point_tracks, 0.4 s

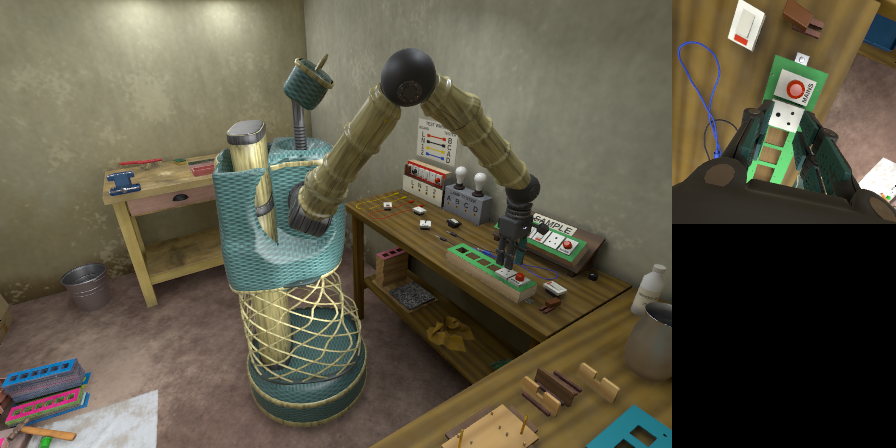R 533 107 1097, 6 90 44, -86 27 -43, 37. Base. Camera 1444, -4 -90 -44
0: (515.2, 222.9, 1.044)
1: (514.9, 255.1, 1.109)
2: (502.9, 260.9, 1.084)
base: (0.000, 0.000, 0.000)

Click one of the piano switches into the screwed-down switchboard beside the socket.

0: (524.7, 219.5, 1.028)
1: (529.4, 246.8, 1.108)
2: (525.4, 263.3, 1.042)
